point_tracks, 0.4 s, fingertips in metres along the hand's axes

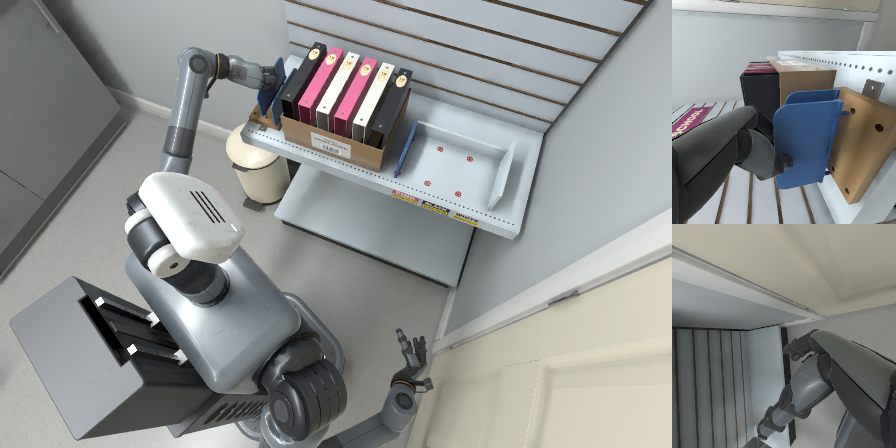R 212 327 1107, -9 -82 56, 60 40 69, 96, tips 17 -13 122, 29 106 123, 6 107 125, -18 107 121. L -196 -427 1129, 46 -34 82, -85 -42 30, 0, tips 16 -40 123, 24 -54 125, 6 -54 124, -13 -49 121. Base. Camera 1752, 0 -41 -91
0: (417.5, 380.4, 1.040)
1: (398.9, 332.3, 1.067)
2: (417.8, 340.4, 1.147)
3 thumb: (0.017, -0.013, 0.122)
4 index: (0.029, 0.106, 0.123)
5 middle: (0.006, 0.107, 0.125)
6 ring: (-0.018, 0.107, 0.121)
10: (241.3, 78.9, 1.030)
11: (265.5, 76.5, 1.132)
12: (271.0, 78.6, 1.126)
13 thumb: (0.016, -0.040, 0.123)
14 index: (0.024, -0.054, 0.125)
15 middle: (0.006, -0.054, 0.124)
16 ring: (-0.013, -0.049, 0.121)
base: (0.000, 0.000, 0.000)

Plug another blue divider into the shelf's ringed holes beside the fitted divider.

0: (417.5, 380.4, 1.040)
1: (398.9, 332.4, 1.067)
2: (417.8, 340.5, 1.147)
10: (231.8, 48.2, 0.941)
11: (259.7, 48.8, 1.042)
12: (265.5, 50.7, 1.035)
13 thumb: (0.022, -0.073, 0.105)
14 index: (0.022, -0.029, 0.113)
15 middle: (0.006, -0.044, 0.119)
16 ring: (-0.013, -0.044, 0.118)
